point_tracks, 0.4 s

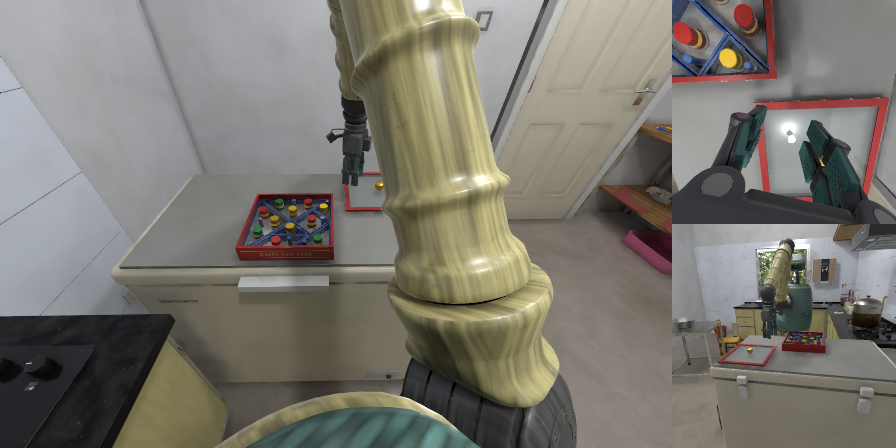R 56 -160 835, 0 77 64, 31 -60 73, 55. Base. Head -43 40. Camera 1387, 0 -77 -64
0: (353.8, 138.3, 0.758)
1: (348.9, 179.7, 0.808)
2: (354.9, 169.2, 0.862)
base: (0.000, 0.000, 0.000)
head: (-0.742, 0.696)

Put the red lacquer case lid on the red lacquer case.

0: (378.8, 134.8, 0.808)
1: (371.8, 173.8, 0.860)
2: (378.0, 164.2, 0.912)
